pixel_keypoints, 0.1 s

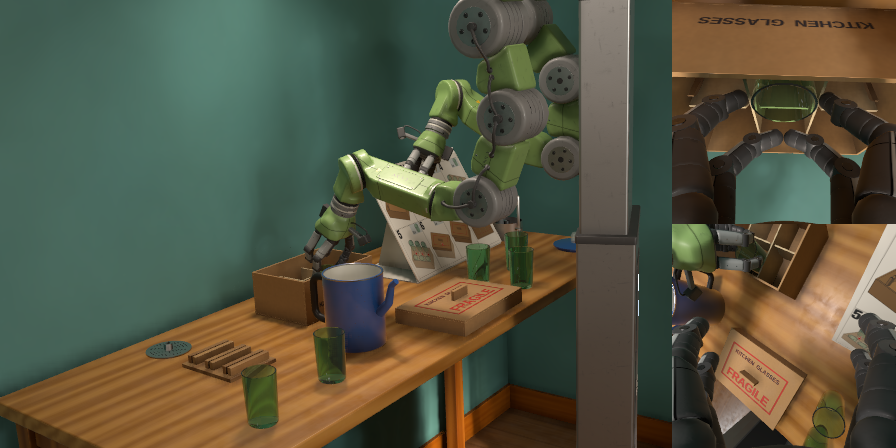R 173 -76 2037, -43 90 -8, 16 16 97, 126, tips 18 -74 147, 18 74 147, -18 74 147, -18 -74 147. L -32 90 1960, -31 80 51, -64 22 -73, 62, tips 18 38 147, 18 -40 147, -18 -8 141, -18 8 141. Base. Camera 640, -7 -97 -23

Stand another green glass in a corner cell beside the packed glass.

L501489499474560500496547498t500500500i500500500m500500500r500500500 B500500500
